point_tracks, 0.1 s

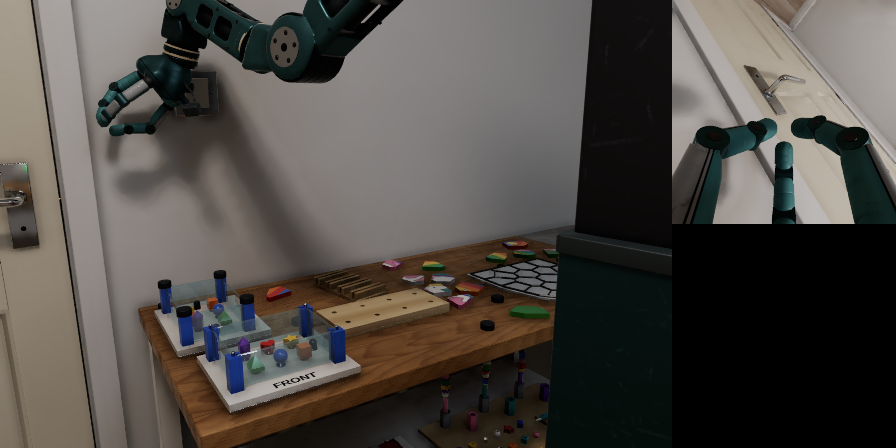R -385 -175 887, -77 64 -9, -46 -65 -61, 17, tips 0 -17 152, 15 8 152, -14 8 153. Base. Camera 381, -3 -98 -22
0: (165.0, 76.9, 0.899)
1: (116.5, 128.1, 0.898)
2: (100.8, 111.5, 0.876)
3: (0.000, -0.017, 0.152)
4: (0.015, 0.008, 0.152)
5: (-0.014, 0.008, 0.153)
base: (0.000, 0.000, 0.000)

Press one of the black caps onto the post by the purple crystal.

0: (164.9, 77.1, 0.898)
1: (116.5, 128.6, 0.898)
2: (100.5, 111.7, 0.876)
3: (0.000, -0.019, 0.152)
4: (0.015, 0.009, 0.152)
5: (-0.013, 0.007, 0.152)
